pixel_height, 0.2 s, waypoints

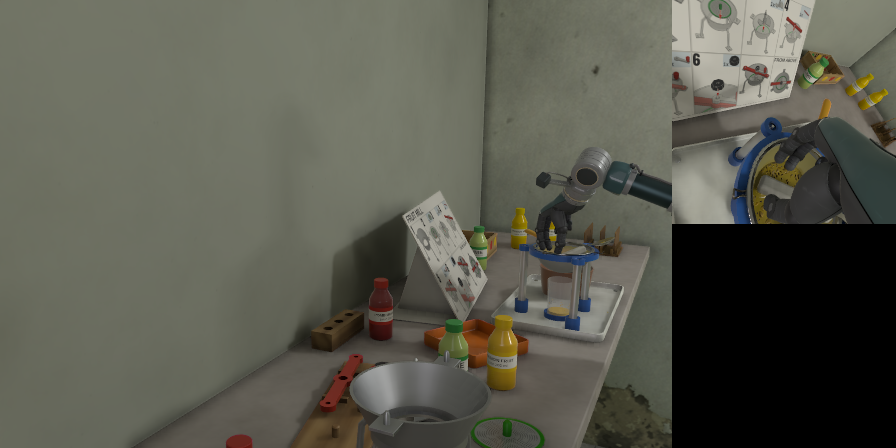R 500 365 1501, -2 100 -2, -23 1 97, 35, tips 15 22 124, 23 71 125, 6 72 125, -10 40 66, -21 39 59. Base. Camera 540, 0 20 98, 100 1 0

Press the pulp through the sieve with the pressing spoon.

R550247173501505497499t500500500i500501500m500500500r500500499l500500500 B500500500
